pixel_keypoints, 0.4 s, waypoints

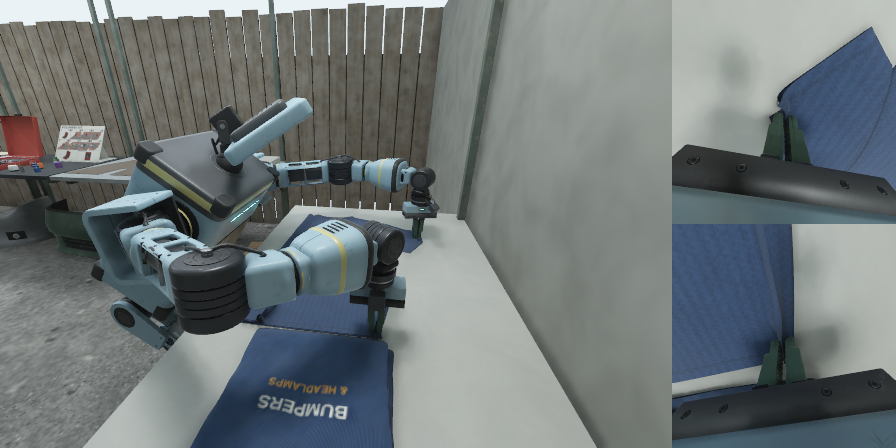R 87 226 658, 1 92 39, 99 6 -16, 6. L 294 40 1089, 0 92 38, -100 2 -4, 5. Base. Camera 481, 0 -92 -39

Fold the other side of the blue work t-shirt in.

R541584502530651502545654501 L583469501577516501581516501 B500500500
